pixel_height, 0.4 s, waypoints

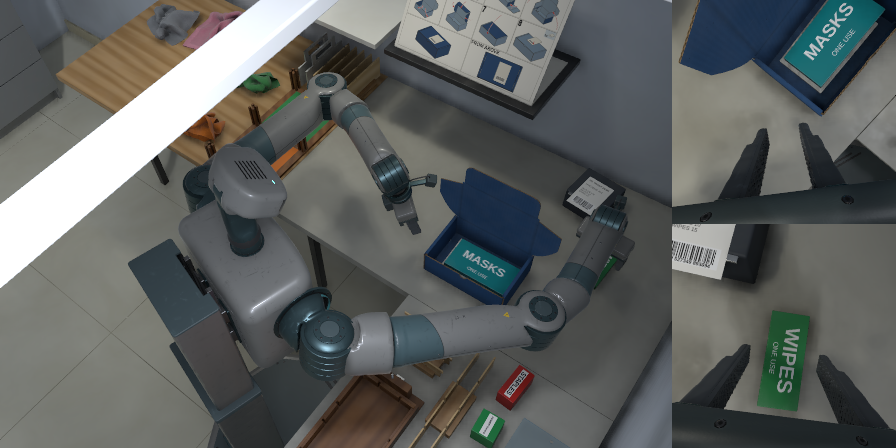R 572 1544 972, 22 94 26, 75 0 -66, 87. L 82 1443 1039, 22 96 16, 17 12 -98, 40. Base. Camera 1598, -7 81 58, 100 8 0

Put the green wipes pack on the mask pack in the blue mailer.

R598263017500501500490 L413221155 B500500500
